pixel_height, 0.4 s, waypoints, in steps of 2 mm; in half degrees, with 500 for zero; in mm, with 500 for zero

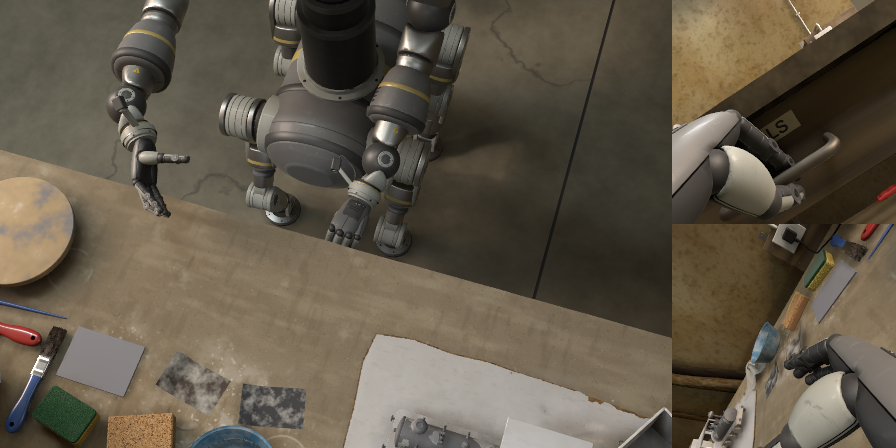R -373 1537 849, 84 -17 -52, -44 34 -83, 81, tips 13 -10 103, 18 89 104, 3 90 105, -11 90 102, -24 88 86. L -112 1752 812, -39 77 -50, 25 61 75, 1, tips 13 -31 104, 18 -46 107, 3 -42 105, -10 -43 102, -24 -46 92. Camera 2444, -5 89 44, 100 6 0

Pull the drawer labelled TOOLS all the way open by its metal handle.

R171184454 L335232346502500499499t500494499i499504498m500502500r500502500l501499500
